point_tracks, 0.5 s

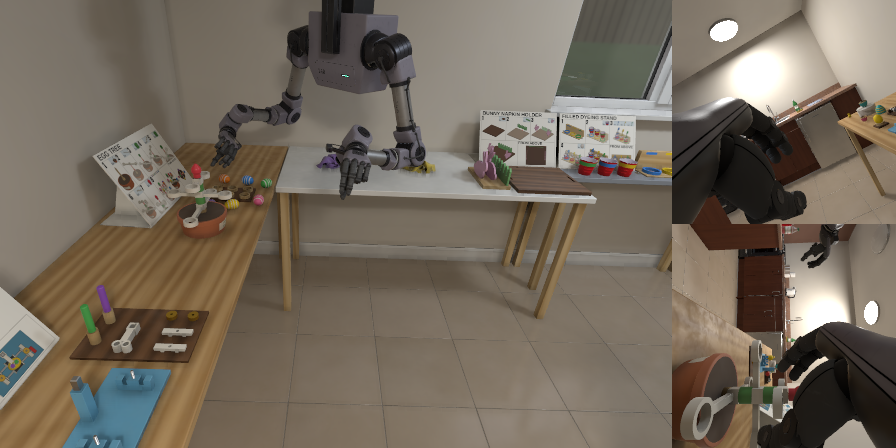R -442 -228 1490, -46 82 -33, 70 10 -71, 60, tips 15 9 124, 24 85 125, 5 85 125, -11 40 66, -27 38 59. L 22 -86 1064, -19 97 -17, -7 16 98, 41, tips 15 -19 124, 23 -75 126, 5 -74 125, -11 -40 66, -27 -38 59. Base. Camera 733, 4 -87 -48
0: (235.0, 138.5, 1.531)
1: (212.5, 162.5, 1.519)
2: (222.9, 162.4, 1.462)
3: (0.015, 0.009, 0.124)
4: (0.024, 0.085, 0.125)
5: (0.005, 0.085, 0.125)
6: (-0.011, 0.040, 0.066)
7: (-0.027, 0.038, 0.059)
10: (351.3, 149.2, 1.085)
11: (342.2, 193.6, 1.094)
12: (344.3, 188.2, 1.035)
13: (0.015, -0.019, 0.124)
14: (0.023, -0.075, 0.126)
15: (0.005, -0.074, 0.125)
16: (-0.011, -0.040, 0.066)
17: (-0.027, -0.038, 0.059)
base: (0.000, 0.000, 0.000)

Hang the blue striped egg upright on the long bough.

0: (234.2, 136.3, 1.581)
1: (220.9, 164.8, 1.598)
2: (226.1, 162.7, 1.528)
4: (0.024, 0.084, 0.125)
5: (0.005, 0.084, 0.125)
6: (-0.012, 0.040, 0.065)
10: (351.2, 149.2, 1.085)
11: (342.2, 193.6, 1.094)
12: (344.2, 188.2, 1.035)
14: (0.023, -0.076, 0.126)
15: (0.005, -0.075, 0.125)
16: (-0.012, -0.040, 0.066)
